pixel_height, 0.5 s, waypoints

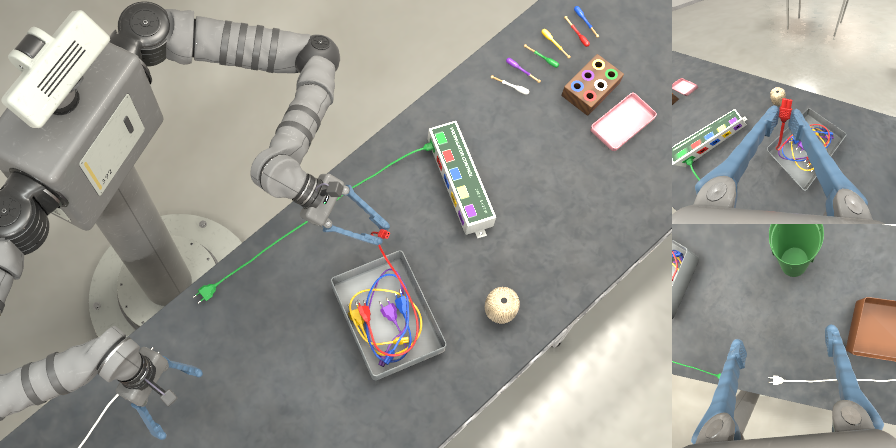R -376 1901 385, 30 94 -16, -47 0 -88, 124. L 30 1834 717, 80 51 -31, -46 19 -87, 16. Camera 2145, -3 93 37, 100 3 0

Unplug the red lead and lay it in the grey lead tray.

R175401244 L323275164528495554492
